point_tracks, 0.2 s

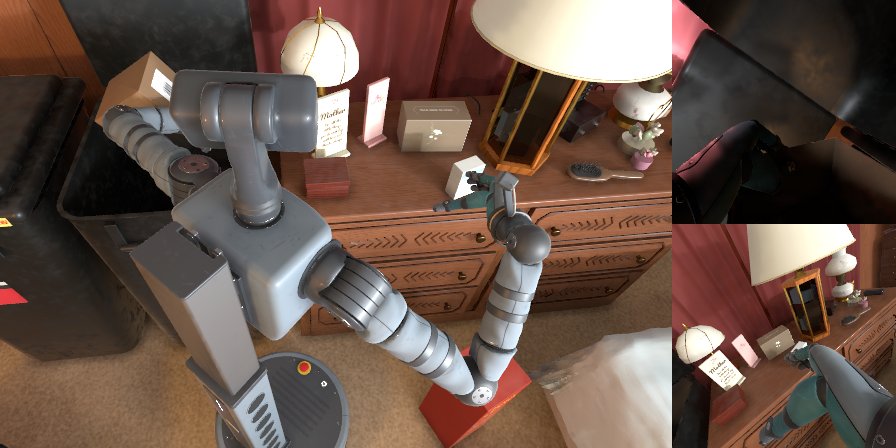R 240 -65 838, -63 -13 77, 69 -56 47, 96, tips 15 -12 123, 21 106 124, 4 106 125, -13 107 122, -28 104 102. L -492 -381 1187, -95 -30 -7, -13 58 -81, 0, tips 18 -40 122, 21 -53 125, 5 -49 124, -12 -49 119, -27 -48 108. Camera 1696, 3 -63 -77
0: (512.2, 195.5, 0.746)
1: (438.5, 206.3, 0.811)
2: (470.5, 176.0, 0.865)
3: (0.015, -0.012, 0.123)
4: (0.021, 0.106, 0.124)
5: (0.004, 0.106, 0.125)
6: (-0.013, 0.107, 0.122)
7: (-0.028, 0.104, 0.102)
10: (202.5, 102.0, 1.195)
11: (159.7, 89.6, 1.179)
12: (162.9, 87.4, 1.196)
13: (0.018, -0.040, 0.122)
14: (0.021, -0.053, 0.125)
15: (0.005, -0.049, 0.124)
16: (-0.012, -0.049, 0.119)
17: (-0.027, -0.048, 0.108)

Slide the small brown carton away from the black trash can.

0: (512.2, 195.5, 0.746)
1: (438.4, 206.3, 0.811)
2: (470.5, 176.0, 0.865)
10: (202.8, 101.7, 1.194)
11: (159.9, 89.4, 1.178)
12: (163.2, 87.2, 1.195)
13: (0.018, -0.071, 0.105)
14: (0.018, -0.028, 0.112)
15: (0.005, -0.043, 0.120)
16: (-0.012, -0.050, 0.119)
17: (-0.028, -0.048, 0.109)
